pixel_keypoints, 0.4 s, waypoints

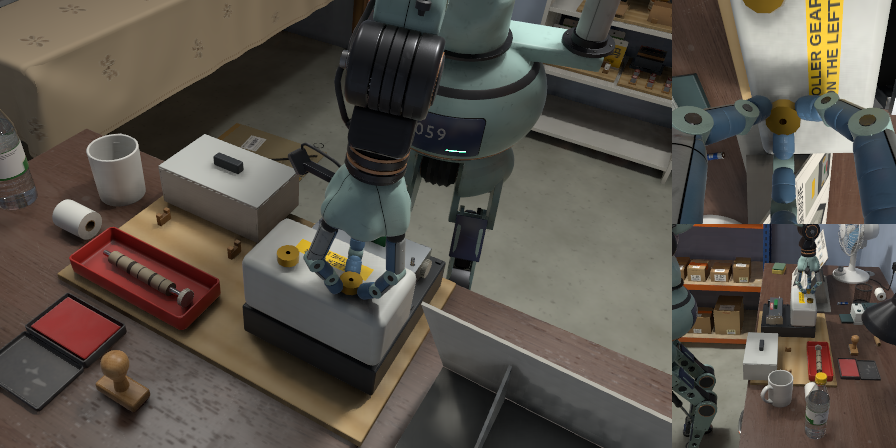R 18 62 674, -13 77 62, 91 -16 39, 21, tips 0 -19 146, 16 9 146, -16 9 146. Base. Camera 648, 5 -76 -65

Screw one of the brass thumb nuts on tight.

R534446498507578503527571494t500512494i483490490m517490491 B500499500
